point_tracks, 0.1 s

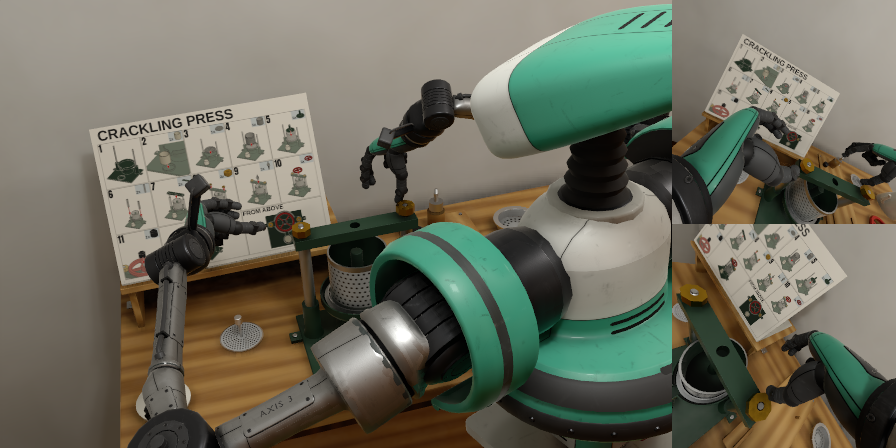R 95 -63 1367, 7 83 56, -68 -37 64, 65, tips 20 16 125, 23 96 126, 7 96 126, -10 40 66, -21 39 60. L -148 -9 1213, 70 -3 71, 67 37 -64, 53, tips 14 -13 125, 23 -80 126, 6 -81 126, -10 -40 66, -21 -39 60. Base. Camera 977, -7 -83 -56
0: (384.7, 129.7, 1.300)
1: (403.9, 196.7, 1.340)
2: (370.4, 180.7, 1.394)
3: (0.020, 0.016, 0.125)
4: (0.023, 0.096, 0.126)
5: (0.007, 0.096, 0.126)
6: (-0.010, 0.040, 0.066)
7: (-0.021, 0.039, 0.060)
10: (181.4, 219.2, 1.128)
11: (257.5, 225.6, 1.190)
12: (231.1, 209.2, 1.236)
13: (0.014, -0.013, 0.125)
14: (0.023, -0.080, 0.126)
15: (0.006, -0.081, 0.126)
16: (-0.010, -0.040, 0.066)
17: (-0.021, -0.039, 0.060)
base: (0.000, 0.000, 0.000)

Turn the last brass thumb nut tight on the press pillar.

0: (389.5, 134.6, 1.288)
1: (413.6, 203.8, 1.321)
2: (370.8, 184.0, 1.389)
3: (0.006, -0.006, 0.123)
5: (0.007, 0.097, 0.126)
6: (-0.010, 0.040, 0.065)
7: (-0.022, 0.039, 0.060)
10: (182.0, 219.0, 1.126)
11: (258.2, 225.5, 1.188)
12: (231.5, 209.0, 1.235)
16: (-0.010, -0.041, 0.066)
base: (0.000, 0.000, -0.001)
